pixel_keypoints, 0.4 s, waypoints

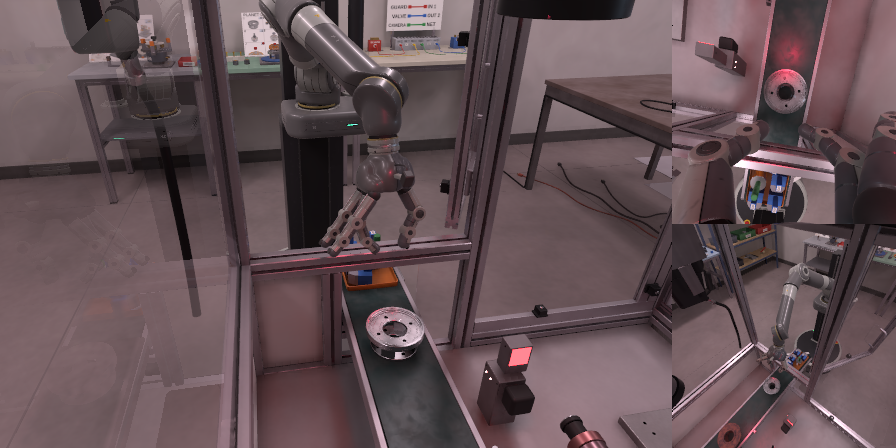R 105 33 899, 8 96 26, -96 15 -25, 39, tips 0 -32 176, 30 122 159, 0 30 178, -30 122 159. Base. Camera 695, -1 -87 -50

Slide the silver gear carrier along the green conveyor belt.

R548461512564540523534549522t500500500i500503497m500500500r500503497
